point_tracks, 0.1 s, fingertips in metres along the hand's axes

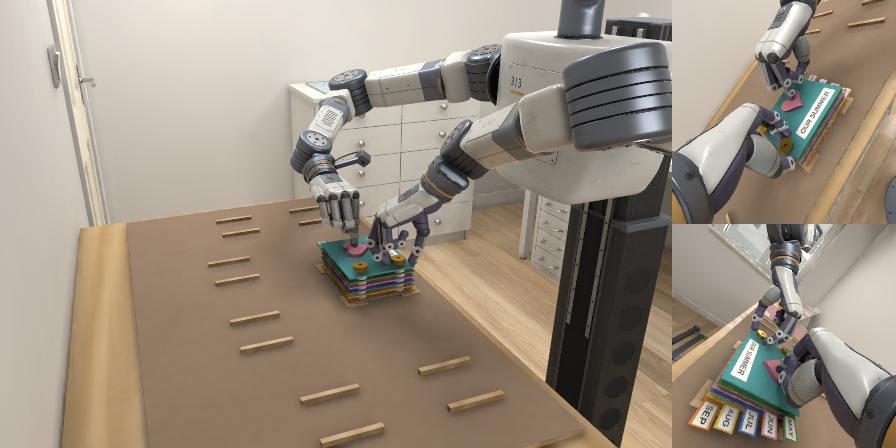R 29 31 1070, 18 98 -11, 28 -16 -95, 0, tips 21 44 81, 17 48 125, 6 43 75, -10 40 66, -22 39 60. L 108 56 1013, 2 92 39, 99 4 -15, 29, tips 15 -25 124, 24 -69 125, 6 -69 125, -10 -40 66, -22 -39 59. Base. Camera 518, -2 -92 -39
0: (339.1, 175.5, 1.084)
1: (349.7, 240.7, 1.080)
2: (353.1, 239.2, 1.061)
3 thumb: (0.021, 0.044, 0.081)
4 index: (0.017, 0.048, 0.125)
5 middle: (0.006, 0.043, 0.075)
6 ring: (-0.010, 0.040, 0.066)
7 little: (-0.022, 0.039, 0.060)
10: (400.0, 189.3, 0.966)
11: (412.9, 256.3, 1.009)
12: (383.9, 254.9, 1.016)
13 thumb: (0.015, -0.025, 0.124)
14 index: (0.024, -0.069, 0.125)
15 middle: (0.006, -0.069, 0.125)
16 ring: (-0.010, -0.040, 0.066)
17 little: (-0.022, -0.039, 0.059)
base: (0.000, 0.000, 0.000)

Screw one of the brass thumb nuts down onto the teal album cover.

0: (338.9, 177.0, 1.085)
1: (349.6, 242.1, 1.082)
2: (353.0, 240.6, 1.063)
4 index: (0.017, 0.046, 0.124)
10: (399.4, 189.1, 0.967)
11: (410.6, 253.2, 1.021)
12: (384.5, 257.9, 1.006)
13 thumb: (0.014, -0.024, 0.124)
15 middle: (0.006, -0.070, 0.125)
17 little: (-0.021, -0.039, 0.059)
